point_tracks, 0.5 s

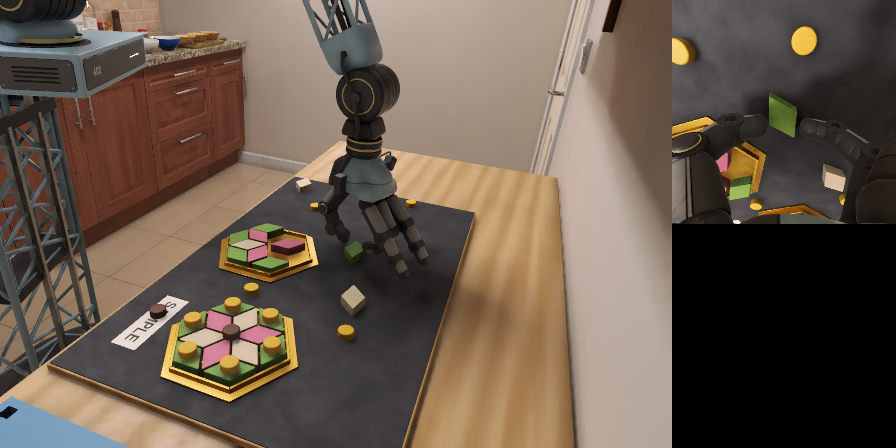R 36 38 895, -5 89 46, 76 34 -56, 34, tips 0 -30 158, 30 124 157, 0 27 160, -30 123 159. Camera 478, 5 -89 -46
0: (359.8, 183.1, 0.840)
1: (343.5, 238.3, 0.910)
2: (366.4, 248.8, 0.880)
3: (0.000, -0.030, 0.158)
4: (0.030, 0.124, 0.157)
5: (0.000, 0.027, 0.160)
6: (-0.030, 0.123, 0.159)

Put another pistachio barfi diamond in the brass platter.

0: (359.2, 188.1, 0.845)
1: (345.5, 243.8, 0.911)
2: (363.3, 252.1, 0.887)
3: (0.000, -0.025, 0.158)
4: (0.030, 0.125, 0.156)
5: (0.000, 0.020, 0.160)
6: (-0.030, 0.124, 0.157)
